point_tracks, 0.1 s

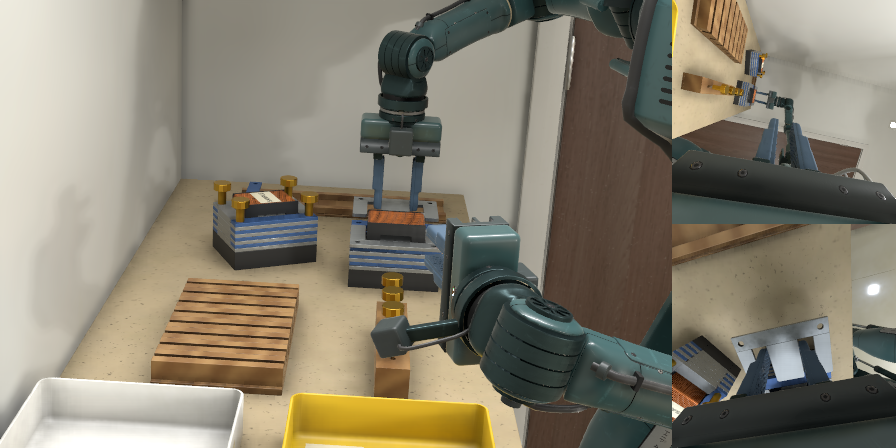R 85 -33 1593, -5 95 32, 100 6 -3, 40. L 92 22 989, -23 -33 92, 4 -94 -33, 17. Base. Camera 553, 5 -95 -32
0: (400.7, 117.3, 1.555)
1: (373.9, 198.2, 1.594)
2: (415.8, 200.8, 1.593)
10: (487.4, 301.4, 0.879)
11: (440.6, 228.6, 0.983)
12: (437.8, 267.6, 0.996)
base: (0.000, 0.000, 0.000)

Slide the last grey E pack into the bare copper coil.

0: (401.0, 120.3, 1.542)
1: (378.3, 202.1, 1.581)
2: (411.8, 204.2, 1.580)
10: (487.6, 301.4, 0.879)
11: (440.8, 228.6, 0.983)
12: (438.0, 267.7, 0.995)
